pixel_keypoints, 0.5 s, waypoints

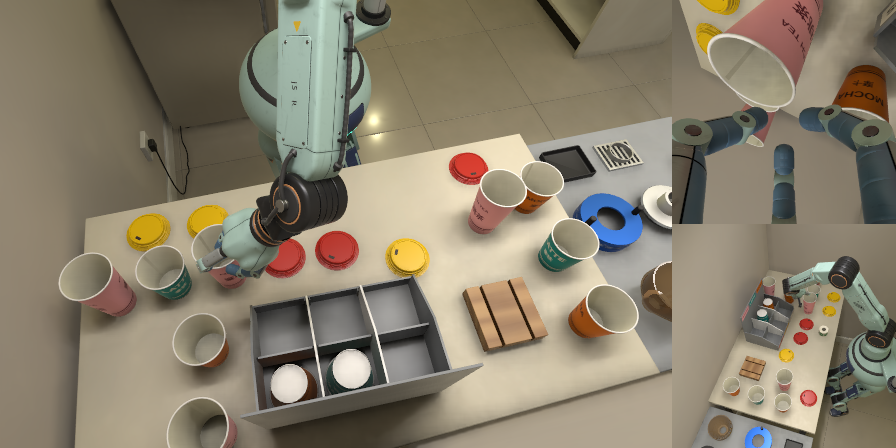R -191 59 700, -63 36 69, 8 91 -40, 30, tips 0 -23 147, 20 11 146, -20 12 146. Base. Camera 823, 0 -48 -88

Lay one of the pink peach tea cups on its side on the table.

R415533556382549546382582552t500505500i497498500m504498500 B500500500
